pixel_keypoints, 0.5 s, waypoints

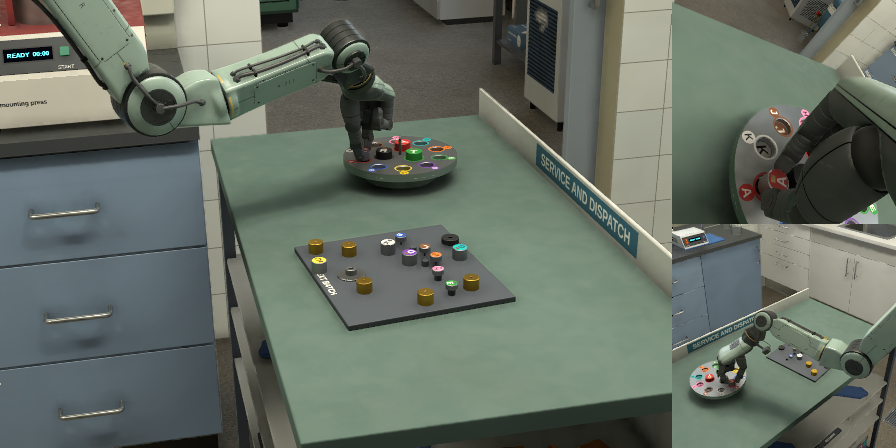R 51 -143 2068, 4 90 44, 37 -42 82, 8, tips 20 37 148, 21 75 150, 8 54 76, -13 51 68. Base. Camera 1640, -3 -92 -39

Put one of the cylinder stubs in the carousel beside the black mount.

R524295501525390503528384499t501510497i502488496m500500500r500500500 B500500500
